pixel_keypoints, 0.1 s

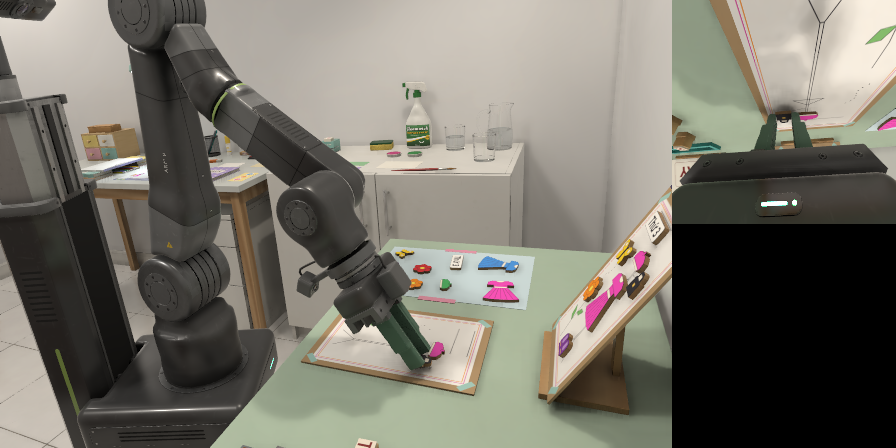R 102 162 621, 57 82 6, 41 -35 85, 21. Base. Camera 391, -10 -94 -33

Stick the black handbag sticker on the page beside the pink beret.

R525580502574708499583678505 B500500500
